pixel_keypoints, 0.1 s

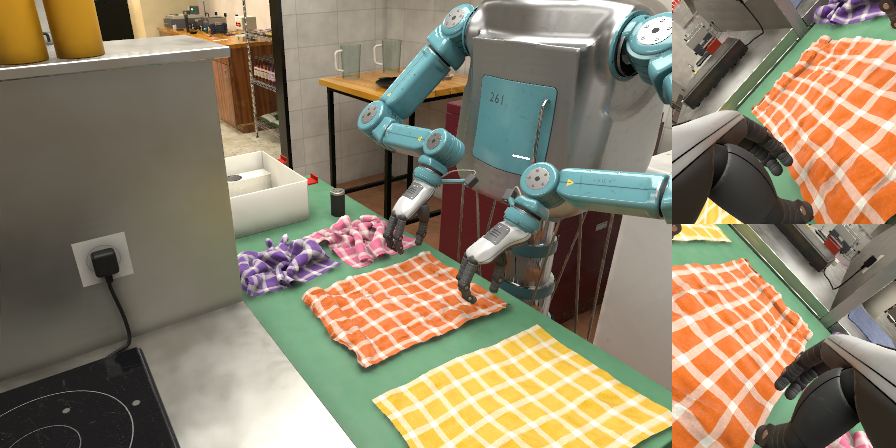R 161 44 1141, 3 90 44, -83 27 -49, 41, tips 15 19 124, 21 75 126, 4 75 125. L 273 124 967, 4 90 44, 91 -21 35, 41, tips 15 -19 124, 21 -75 125, 4 -75 125. Base. Camera 601, -3 -90 -44

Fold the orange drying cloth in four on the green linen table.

R563456488574525489550539486t500499500i500501500m500501500 L638516488648595491619609487t500502500i500499500m500499500 B500500500
